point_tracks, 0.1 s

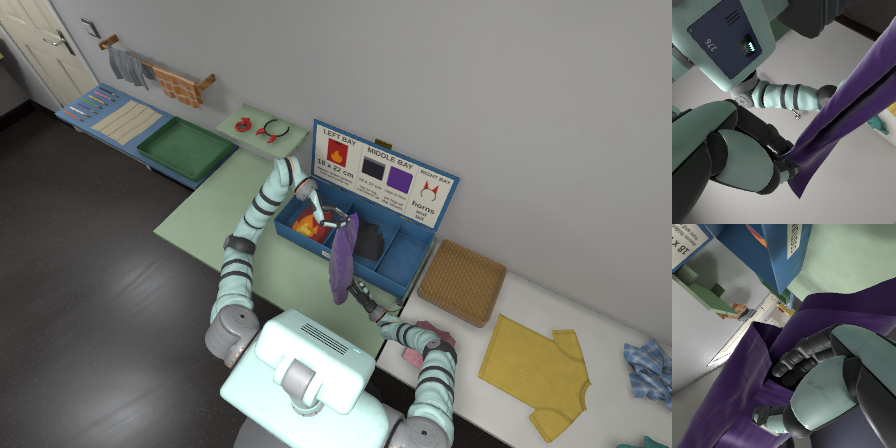R 69 202 1271, -39 -82 -42, -65 -7 75, 31, tips 13 17 105, 18 61 105, 4 61 105. L 28 -15 985, 97 17 19, 10 -92 37, 0, tips 11 -39 102, 18 -44 105, 2 -43 104. Base. Camera 1385, 1 -56 -83
0: (367.2, 306.4, 1.321)
1: (360.1, 282.7, 1.251)
2: (349.8, 279.9, 1.290)
3: (0.013, 0.017, 0.105)
4: (0.018, 0.061, 0.105)
5: (0.004, 0.061, 0.105)
10: (301.6, 209.3, 0.962)
11: (345.8, 214.0, 0.988)
12: (345.2, 220.8, 0.981)
13: (0.011, -0.039, 0.102)
14: (0.018, -0.044, 0.105)
15: (0.002, -0.043, 0.104)
base: (0.000, 0.000, 0.000)

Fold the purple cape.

0: (365.9, 305.6, 1.320)
1: (358.4, 281.9, 1.251)
2: (348.2, 279.2, 1.290)
10: (301.5, 209.3, 0.962)
11: (345.7, 214.0, 0.988)
12: (345.1, 220.8, 0.981)
13: (0.017, -0.064, 0.088)
14: (0.016, -0.024, 0.095)
15: (0.004, -0.035, 0.099)
